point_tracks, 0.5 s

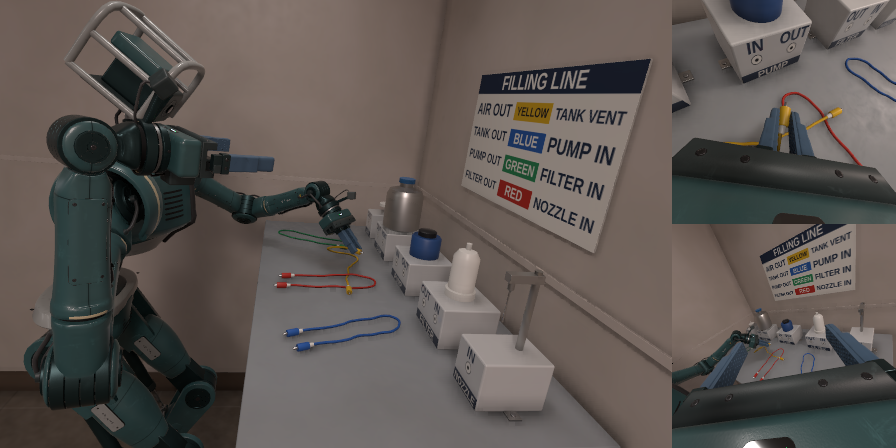R -140 -105 615, 70 -7 71, 68 35 -64, 110. L 56 72 1218, 54 82 -18, -56 20 -80, 14. Base. Camera 495, 10 -95 -29
0: (160.6, 147.8, 0.530)
1: (219.3, 143.0, 0.657)
2: (266.1, 163.9, 0.573)
10: (332.1, 214.1, 1.239)
11: (351.0, 248.8, 1.204)
12: (357.1, 245.9, 1.232)
base: (0.000, 0.000, 0.000)

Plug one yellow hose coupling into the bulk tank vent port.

0: (160.6, 147.7, 0.530)
1: (219.3, 143.0, 0.657)
2: (266.2, 163.8, 0.573)
10: (336.5, 210.2, 1.291)
11: (360.9, 240.0, 1.289)
12: (361.9, 238.0, 1.308)
